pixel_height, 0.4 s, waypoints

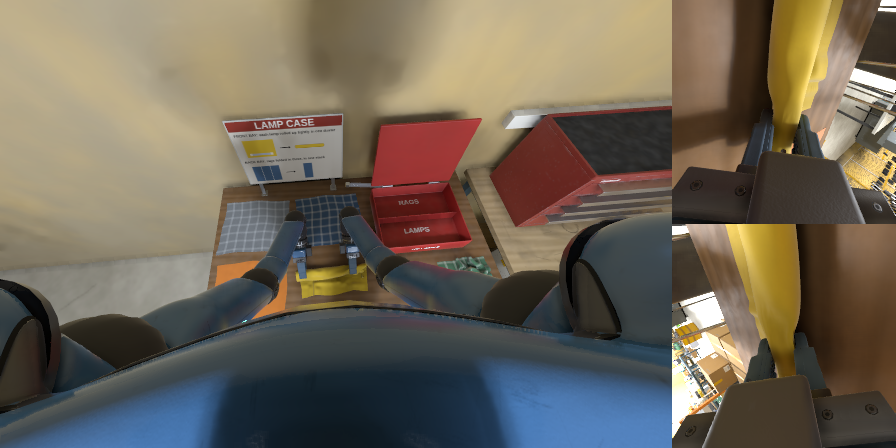R 66 890 251, 7 71 -70, -7 70 71, 24. L -131 890 233, 8 71 -70, 7 -70 -71, 24. Base. Head -6 63. Camera 920, 0 89 46, 100 0 0

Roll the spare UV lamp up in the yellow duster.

R351268031514500502492 L302272030515499502492 B500500500
